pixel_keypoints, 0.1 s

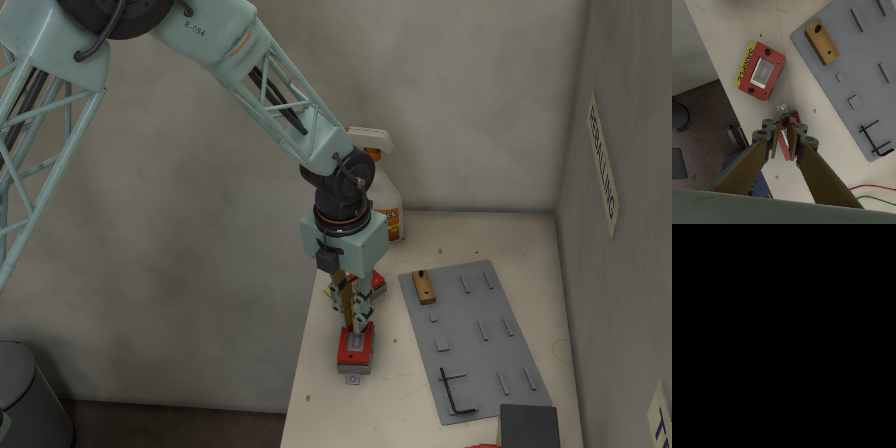R 33 165 1302, 9 73 67, 82 33 -47, 14. Camera 1059, -9 -73 -67

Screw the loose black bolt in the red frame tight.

R512566499509630499525640500
